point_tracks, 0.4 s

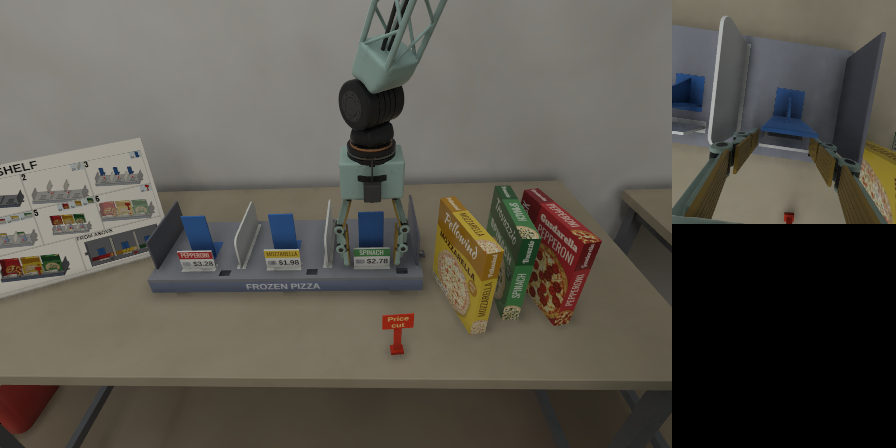R 79 65 868, 5 82 57, 100 -2 -7, 96. Base. Camera 625, -6 -82 -57
0: (370.5, 206.6, 0.799)
1: (344.3, 252.7, 0.872)
2: (397.2, 251.9, 0.864)
base: (0.000, 0.000, 0.000)

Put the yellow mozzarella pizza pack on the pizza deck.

0: (370.3, 173.7, 0.756)
1: (342.8, 225.4, 0.828)
2: (398.2, 223.5, 0.823)
